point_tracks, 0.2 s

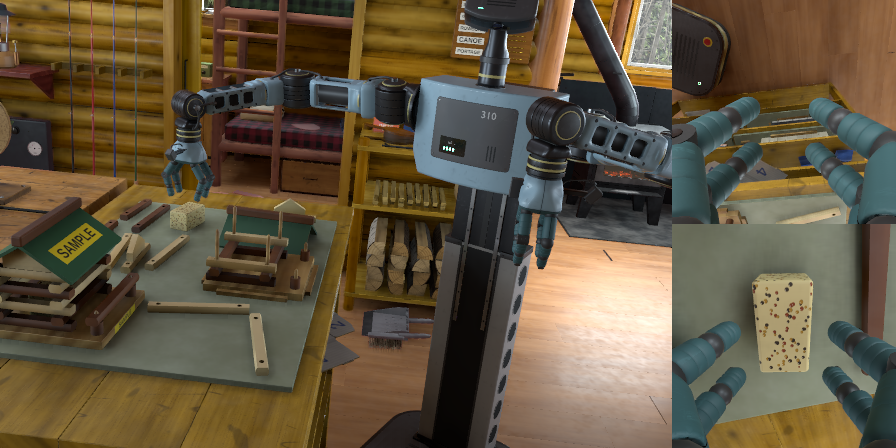R -375 -82 1714, -8 94 33, -94 -19 29, 58, tips 19 -37 131, 19 37 131, -19 37 131, -19 -37 131. L 319 48 1113, -8 94 34, -22 31 -92, 32, tips 19 24 131, 19 -24 131, -19 -24 131, -19 24 131. Base. Camera 629, 8 -94 -34
0: (187.6, 144.5, 1.674)
1: (200.7, 193.4, 1.702)
2: (173.9, 188.1, 1.725)
3: (0.019, -0.037, 0.131)
4: (0.019, 0.037, 0.131)
5: (-0.019, 0.037, 0.131)
6: (-0.019, -0.037, 0.131)
10: (541.9, 182.4, 1.073)
11: (529.2, 257.9, 1.089)
12: (527.7, 246.7, 1.137)
13: (0.019, 0.024, 0.131)
14: (0.019, -0.024, 0.131)
15: (-0.019, -0.024, 0.131)
16: (-0.019, 0.024, 0.131)
base: (0.000, 0.000, 0.000)

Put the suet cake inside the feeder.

0: (187.5, 147.3, 1.676)
1: (200.6, 196.0, 1.704)
2: (173.9, 190.8, 1.727)
6: (-0.019, -0.036, 0.131)
10: (541.8, 182.4, 1.073)
11: (529.0, 257.8, 1.089)
12: (527.6, 246.7, 1.137)
14: (0.019, -0.024, 0.130)
